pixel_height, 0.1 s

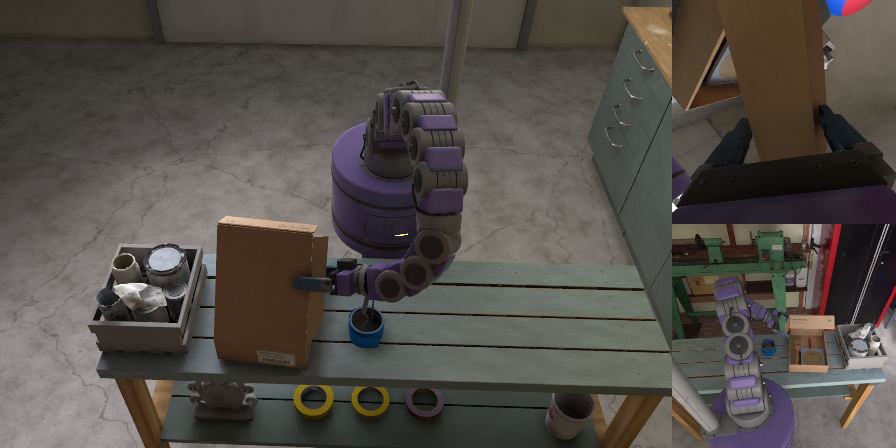R -56 1087 925, -88 33 35, -47 -47 -75, 94. Base. Camera 1288, 0 70 71, 100 0 0

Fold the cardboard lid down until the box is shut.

R313273187482503501501 B500500500
